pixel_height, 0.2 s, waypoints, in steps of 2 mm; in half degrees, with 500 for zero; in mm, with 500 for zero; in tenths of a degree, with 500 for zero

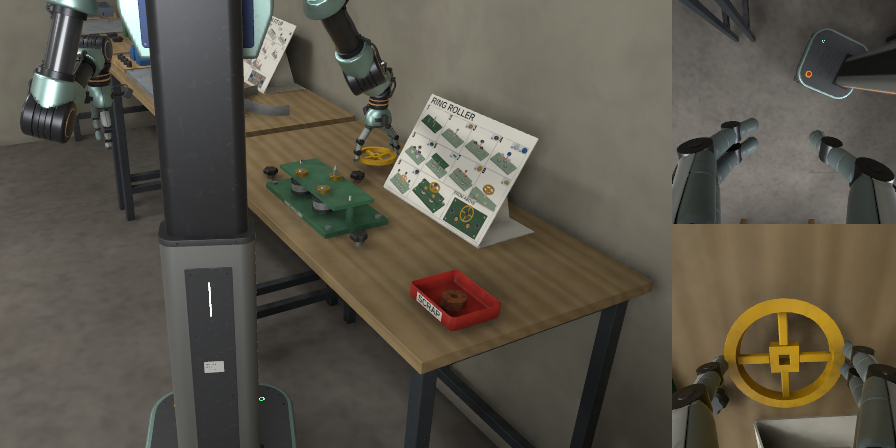R 146 777 2052, 0 100 0, 87 0 49, 120, tips 0 -69 146, 12 68 147, -12 68 147. L -588 646 1758, 0 100 0, 45 0 -89, 55, tips 0 37 145, 12 -35 147, -12 -36 147. Base. Camera 1687, 1 45 89, 100 -3 0

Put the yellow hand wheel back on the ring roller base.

R367147474500500501485t500529504i500477504m500477504 L104138520500500500501t500501500i500499500m500500500 B500500500
